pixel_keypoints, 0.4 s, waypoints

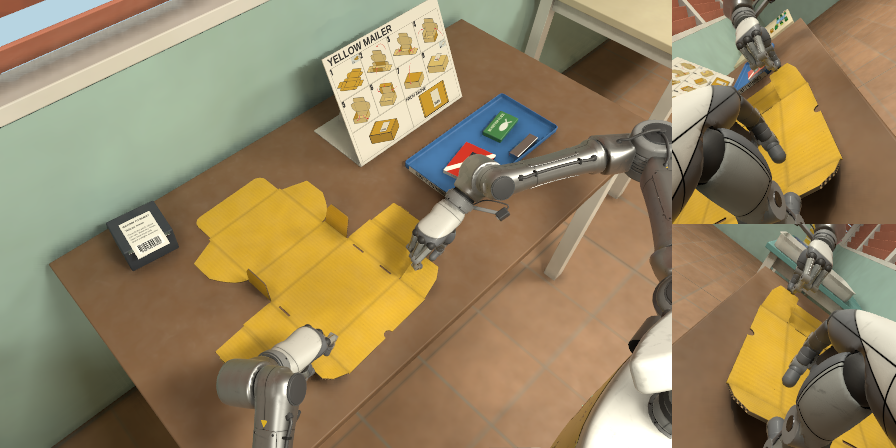R 198 89 1274, -20 73 66, -74 33 -59, 19, tips 15 24 123, 18 72 124, 7 47 80, -11 44 71. L -32 272 1132, 18 42 89, -61 75 -23, 19, tips 15 -25 122, 18 -72 124, 7 -47 80, -11 -43 71. Base. Camera 1901, 0 -61 -79

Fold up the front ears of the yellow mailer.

R608490496591549490584553494t502512498i500500500m500500500r500499499 L465685486478708491486691487t502488498i500500500m500500500r500500500 B500500500
